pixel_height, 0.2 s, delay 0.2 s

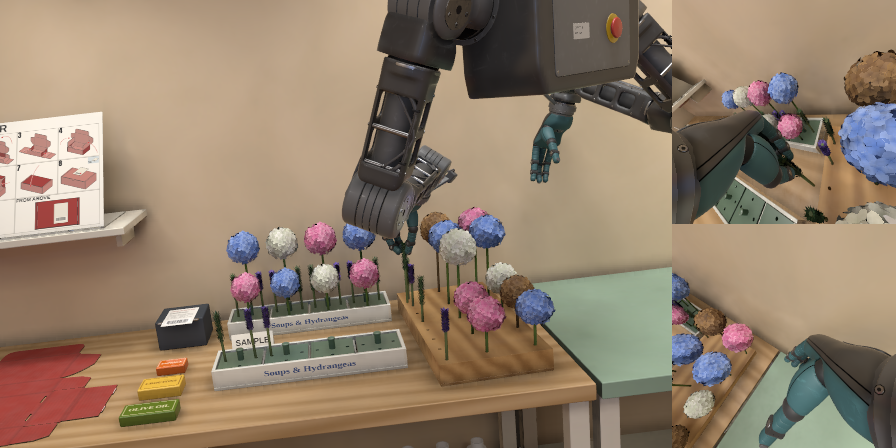R 487 277 1638, -19 83 -52, -20 48 85, 96, tips 15 -12 123, 21 106 124, 4 106 125, -13 107 122. L 112 406 1511, 0 100 0, 73 0 -68, 8, tips 15 -33 125, 24 -57 126, 6 -55 125, -10 -41 63. Base. Camera 617, -2 21 98, 99 11 0

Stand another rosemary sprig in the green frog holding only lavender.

R545167340 L399247212500500500492t500496499i499503499m500501500r500500500 B500500500
